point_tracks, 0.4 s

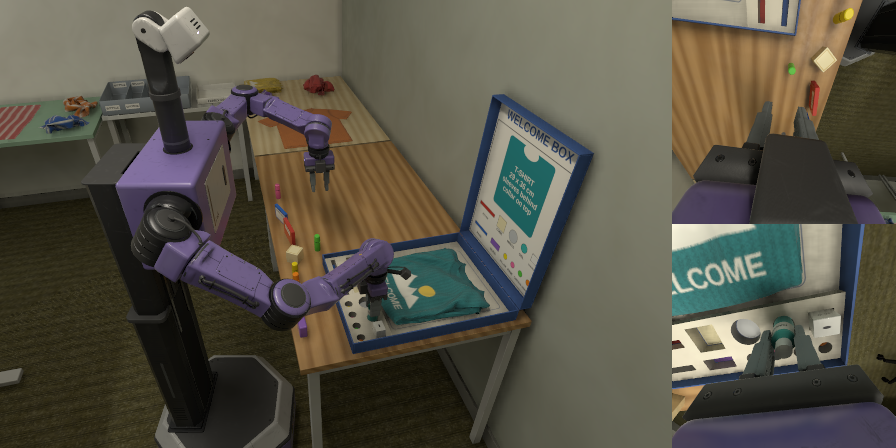R 109 247 1325, 0 80 59, 24 58 -78, 31. L -55 -126 1507, 0 80 60, -99 10 -13, 33. Base. Camera 1056, 0 -80 -59
0: (373.8, 276.8, 1.254)
1: (369.3, 300.4, 1.345)
2: (374.5, 312.7, 1.305)
10: (317.9, 153.7, 1.436)
11: (310.9, 186.3, 1.504)
12: (326.7, 184.8, 1.511)
base: (0.000, 0.000, 0.000)

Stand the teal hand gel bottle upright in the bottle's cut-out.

0: (373.3, 280.6, 1.262)
1: (369.0, 304.0, 1.353)
2: (373.9, 315.8, 1.315)
10: (317.8, 153.7, 1.436)
11: (310.9, 186.3, 1.504)
12: (326.6, 184.8, 1.511)
